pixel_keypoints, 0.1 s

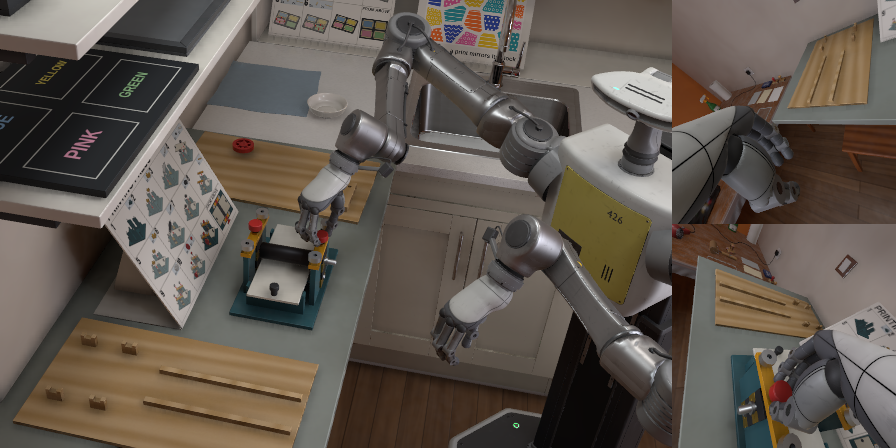R -30 22 1776, -5 80 60, -77 35 -53, 21, tips 16 33 134, 26 71 135, 6 70 134, -11 47 60. L 211 213 1490, -6 79 60, 84 -28 46, 30, tips 15 -28 134, 25 -74 135, 7 -73 135, -11 -74 131. Base. Camera 1235, 6 -80 -60

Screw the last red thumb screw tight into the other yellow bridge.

R487445499490515494478516504t501519493i498491498m500493497r500499500 L628603500628673499608686501t500500500i499499500m500501500r500500500 B500500500
